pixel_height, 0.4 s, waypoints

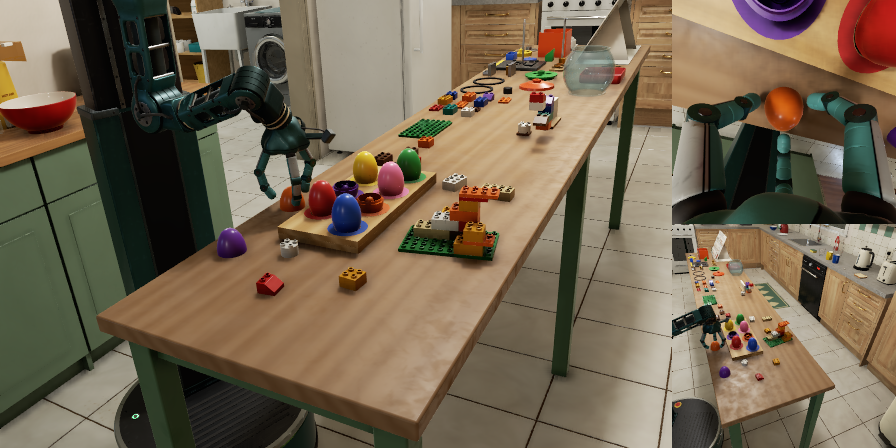R -130 454 1172, 0 100 0, -67 0 -74, 64, tips 0 -40 153, 34 20 153, -35 20 153. Base. Camera 487, -3 41 91, 100 8 0

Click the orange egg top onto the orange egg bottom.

R291197020500500500483t500509500i492495500m508496500
